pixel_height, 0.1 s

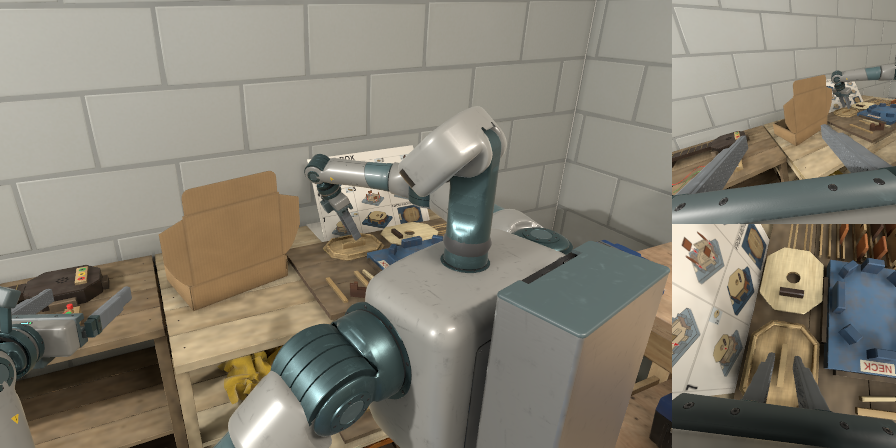R 47 663 1387, 40 90 18, 39 0 -92, 32. L -442 449 698, 2 17 98, 100 -3 -1, 128. Base. Camera 737, -1 41 91, 100 2 0

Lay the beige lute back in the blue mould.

R353238051 L085296288 B500500500
